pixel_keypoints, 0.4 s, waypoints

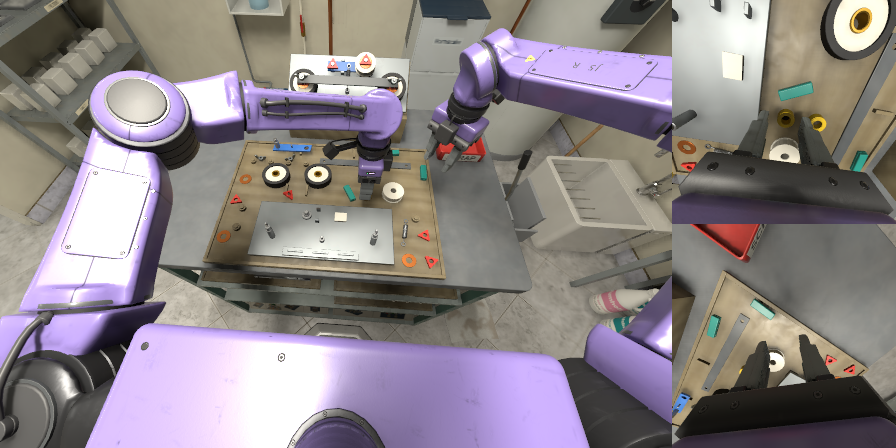R 243 -153 568, 0 48 88, 65 66 -37, 42. L 74 -93 608, 0 49 87, 7 -87 49, 43. Base. Head 4 61. Camera 544, 0 -48 -88

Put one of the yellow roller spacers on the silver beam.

R624336499 L536398529530433524531463525 B500500500
